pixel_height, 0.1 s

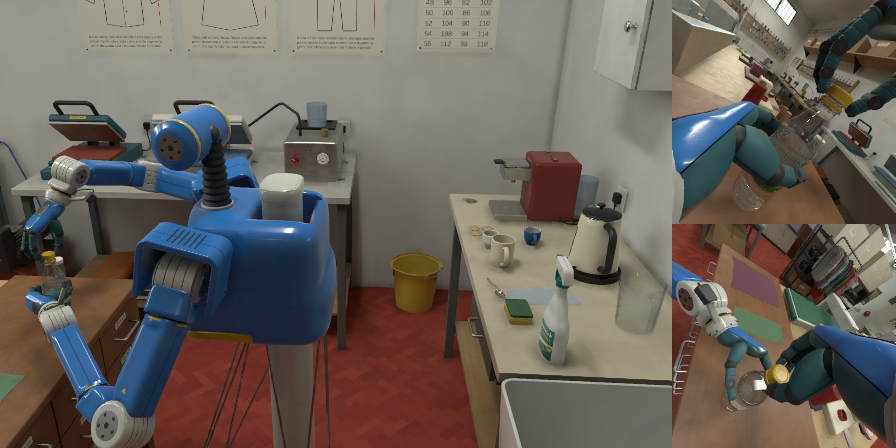R -747 679 1376, 0 100 0, -66 0 -75, 28, tips 15 25 124, 21 68 126, 4 68 125. L -749 785 1378, 3 17 98, 100 0 -3, 54, tips 16 -12 124, 21 -80 125, 4 -82 125. Base. Camera 896, 0 40 92, 100 0 0

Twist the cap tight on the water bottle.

R047254216500500500499t500499500i500502500m500496501 L054289111500500500486t502471494i499520496m500511498
